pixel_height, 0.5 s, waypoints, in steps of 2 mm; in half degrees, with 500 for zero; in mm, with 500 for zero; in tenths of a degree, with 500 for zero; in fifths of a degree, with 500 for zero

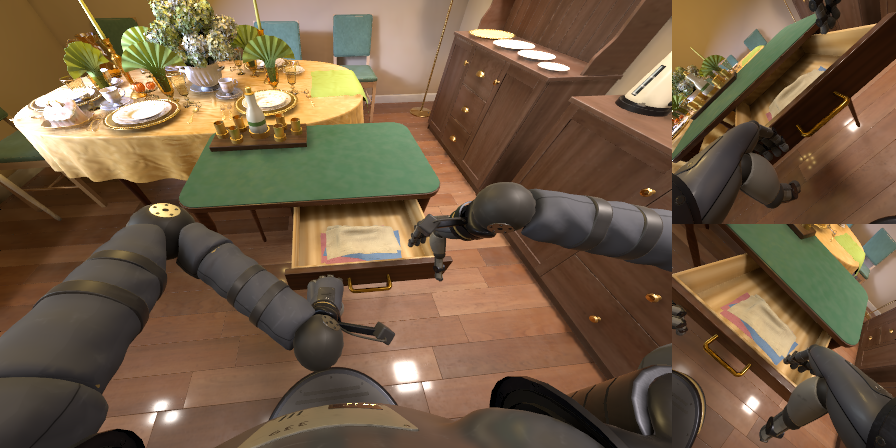R 207 446 275, 2 97 -24, -23 24 94, 95, tips 15 -8 124, 21 102 125, 4 102 125, -12 103 121, -28 101 104. L -4 543 203, 1 99 10, -4 11 -99, 46, tips 15 -16 124, 21 -77 125, 4 -77 125, -12 -78 121, -28 -80 109. Base. Head -6 50. Camera 1297, 0 77 64, 100 0 0

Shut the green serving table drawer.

R424256426500500500499t500500500i500500500m500500500r500500500l500499500 L333303362524501499501t500501500i500500500m500500500r500500500l500499500 B500500500 E500500
